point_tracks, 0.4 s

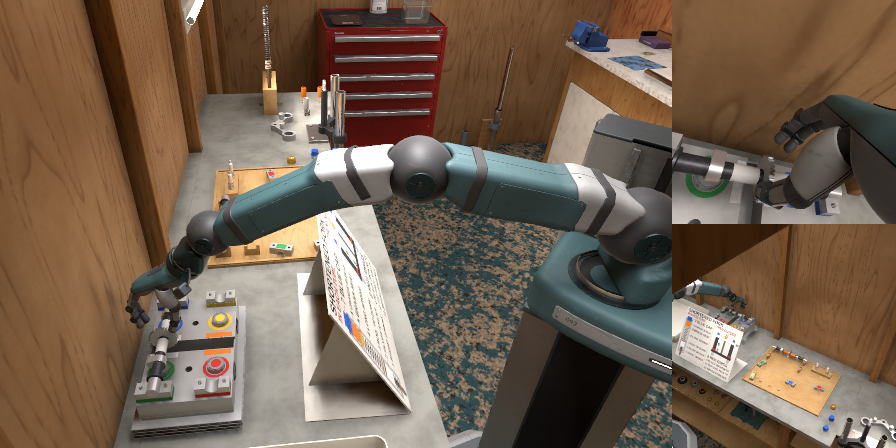R -334 185 932, -6 88 46, -96 -17 21, 47, tips 15 16 124, 24 78 125, 7 78 126. Base. Camera 846, 2 -81 -58
0: (149.1, 267.8, 0.877)
1: (172.6, 325.7, 0.925)
2: (140.6, 318.0, 0.939)
3: (0.015, 0.016, 0.124)
4: (0.024, 0.078, 0.125)
5: (0.007, 0.078, 0.126)
base: (0.000, 0.000, 0.000)

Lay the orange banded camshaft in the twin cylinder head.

0: (149.6, 267.5, 0.876)
1: (171.5, 325.1, 0.925)
2: (142.7, 318.2, 0.937)
3: (0.015, 0.021, 0.124)
4: (0.024, 0.073, 0.126)
5: (0.007, 0.072, 0.126)
